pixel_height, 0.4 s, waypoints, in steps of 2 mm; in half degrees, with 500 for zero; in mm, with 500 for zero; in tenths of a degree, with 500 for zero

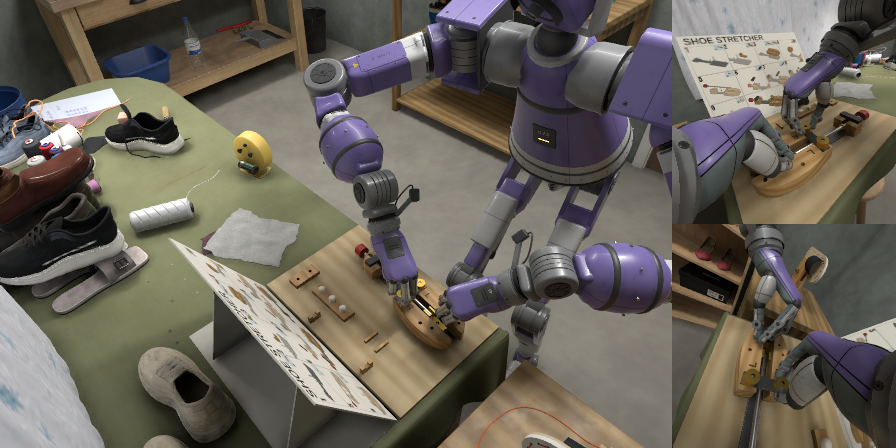R 74 795 640, 0 100 -3, 28 -3 -96, 12, tips 13 32 124, 24 59 125, 6 60 125, -10 42 56. L 157 793 602, -28 87 41, 93 14 35, 0, tips 15 -42 124, 22 -51 126, 4 -50 125, -11 -45 118. Base. Camera 1595, -5 68 73, 100 8 0

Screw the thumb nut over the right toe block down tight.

R402292400500592500488t504517494i498491497m500493497r500500500 L446306397501500499500t501496499i499503499m500500500r499493504 B500500500
